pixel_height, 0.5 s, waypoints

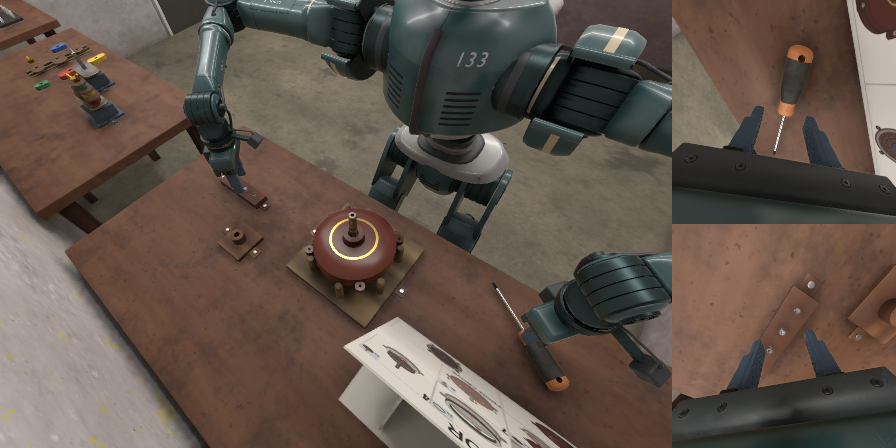R -292 562 539, 0 100 0, 10 0 -100, 51. L 304 547 142, 11 99 5, -96 12 -25, 50. Base. Camera 623, -7 82 57, 100 8 0

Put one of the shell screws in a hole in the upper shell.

R239180060500500500500 L546331076 B500500500
